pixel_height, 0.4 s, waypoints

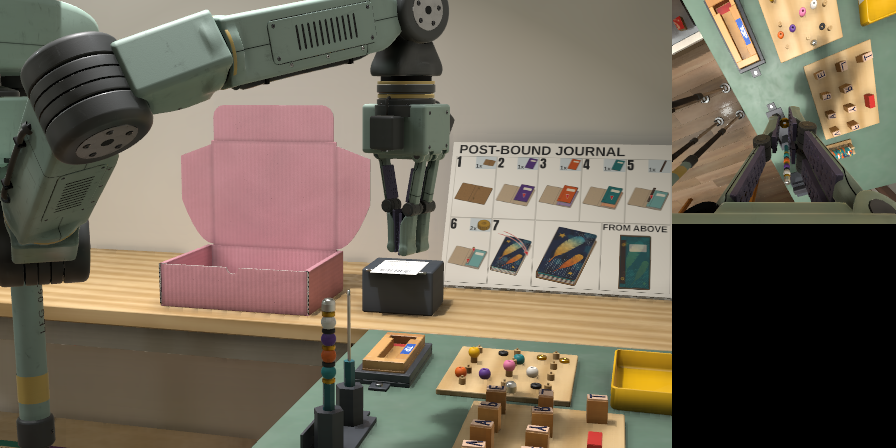R 77 163 1027, 0 100 0, 78 0 -62, 11. Camera 369, 0 14 99, 100 0 0

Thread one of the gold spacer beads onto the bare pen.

R354238209500524500497
